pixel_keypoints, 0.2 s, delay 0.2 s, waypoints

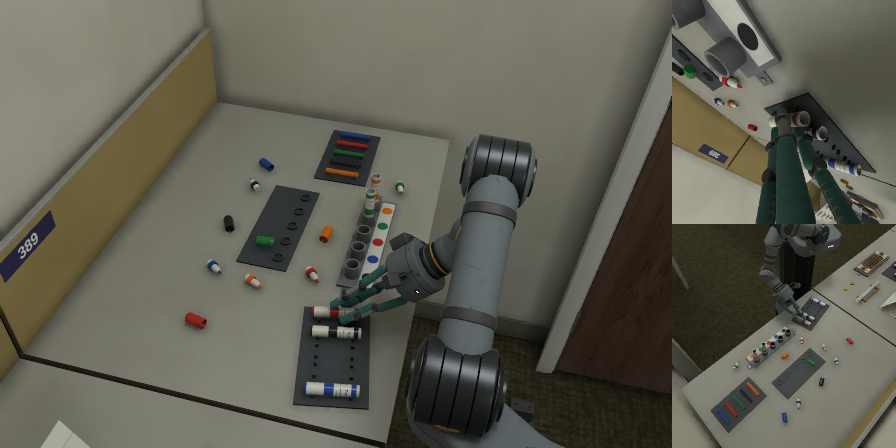R 15 161 1209, -76 46 46, 65 60 47, 25. Base. Camera 1705, 3 -75 -66

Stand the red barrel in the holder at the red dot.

R549533493501583502518592500 B500500500
